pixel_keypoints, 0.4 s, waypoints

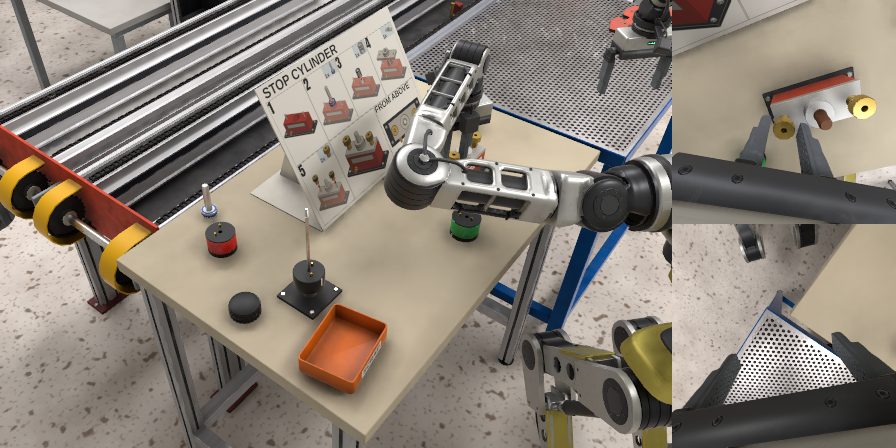R 608 -289 1379, 0 73 68, -99 11 -13, 110. L 236 -142 1333, -1 73 68, 93 -24 27, 32. Base. Camera 1699, 0 -73 -68

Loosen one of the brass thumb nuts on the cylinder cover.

L624317500620392497611395503 B500500500
